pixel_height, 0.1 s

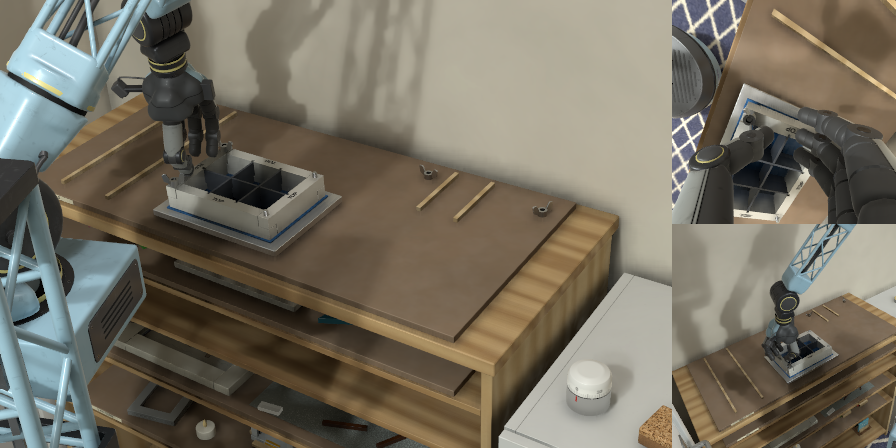R -304 907 1648, 3 99 16, 19 -17 97, 27, tips 0 -25 175, 30 25 178, 0 25 178, -30 25 178. Camera 1010, -3 54 84, 100 6 0

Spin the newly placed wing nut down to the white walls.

R187161102500500500502t500498500i500500500m500500500r500500500
